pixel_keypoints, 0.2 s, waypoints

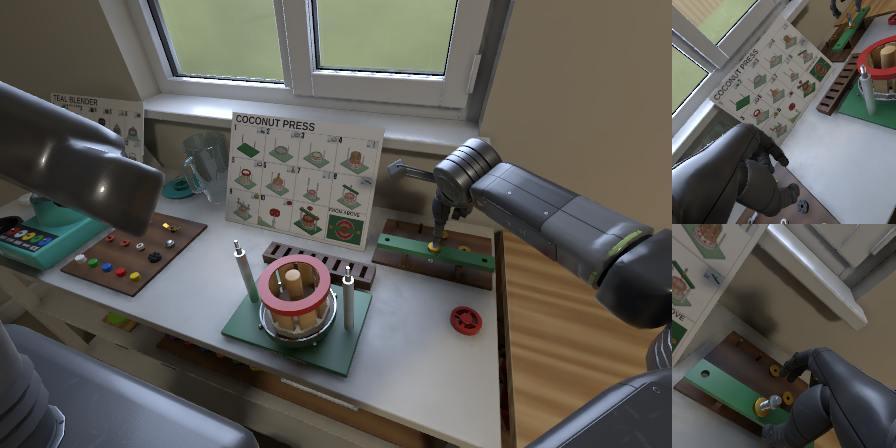R 216 5 638, 4 76 65, 35 -62 70, 64, tips 15 7 125, 23 86 125, 6 86 125, -10 40 66, -21 39 60. L -401 -32 584, 4 77 64, -71 47 -53, 14, tips 15 -26 124, 15 -67 126, 7 -43 74, -10 -40 66, -22 -39 59. Base. Camera 1288, -4 -77 -64

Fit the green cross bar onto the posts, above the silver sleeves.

R609453541596539542601504530t500503500i500495500m500495500r500500500l500500500 L257388500t500501500i500500500m500500499r500500500l501500499 B500500500
